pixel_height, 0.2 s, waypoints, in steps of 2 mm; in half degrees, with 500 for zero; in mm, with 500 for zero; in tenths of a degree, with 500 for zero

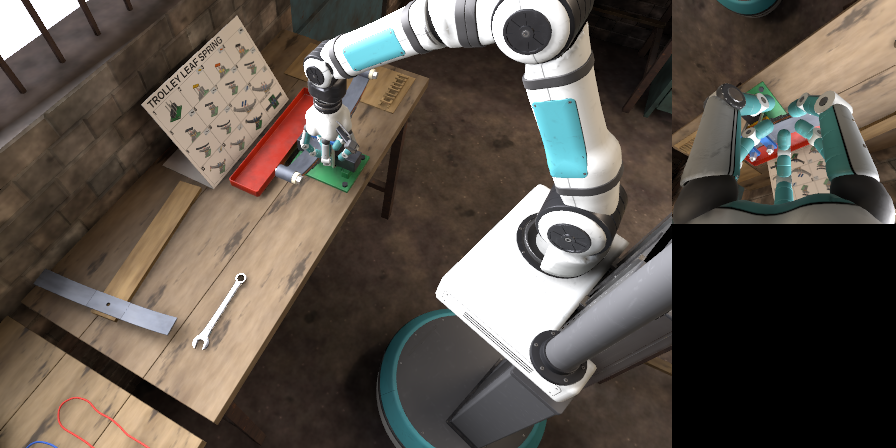R -19 824 721, 1 100 0, -91 0 42, 34, tips 0 -31 144, 21 -7 143, 13 18 143, -13 18 143, -21 -7 143. Base. Camera 1923, 0 85 53, 100 0 0

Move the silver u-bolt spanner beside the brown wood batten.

R325152549500503501513t500498502i510497504m506509504r494509504l490497504
